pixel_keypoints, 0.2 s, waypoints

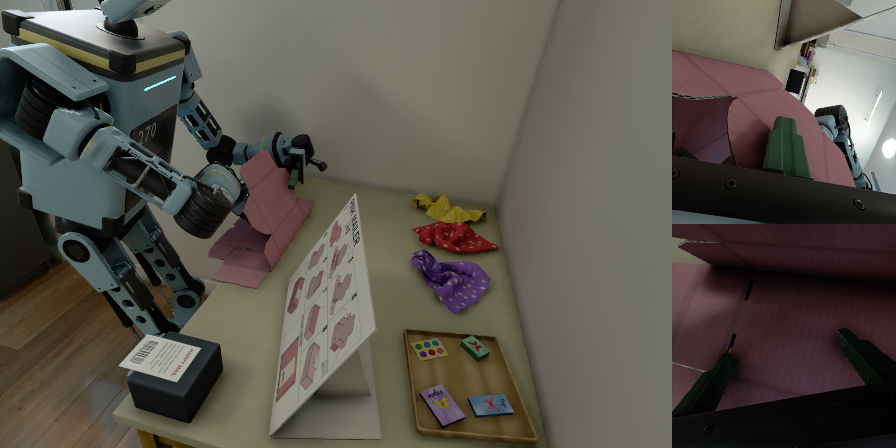R -223 -8 1226, 61 62 49, 16 51 -85, 109. L -140 -123 1214, -11 71 -69, 3 -69 -72, 0. Base. Camera 652, 7 -86 -51

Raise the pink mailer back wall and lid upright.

R403462502430486500430514508 L454411509447441510447448510 B500500500
